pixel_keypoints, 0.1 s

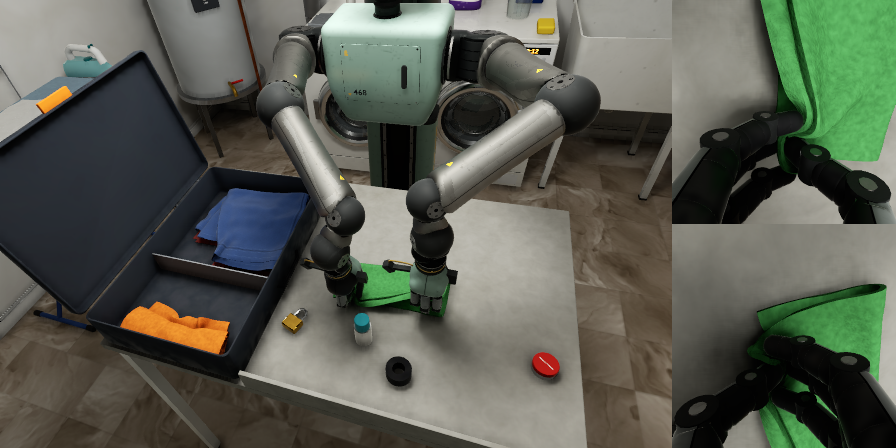R 34 161 1008, 19 47 86, 27 -87 41, 1, tips 0 -10 144, 23 -5 142, 0 9 148, -23 -4 143. L 206 170 936, 14 63 76, 34 -76 56, 2, tips 0 9 144, 23 4 144, 0 -11 147, -23 4 143. Base. Camera 853, -10 -71 -70

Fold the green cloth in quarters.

R504565494512598495513590493t500522488i500496498m500481491r500495497 L592569500592608498590616502t500478487i500507496m500516493r500505497 B500500500
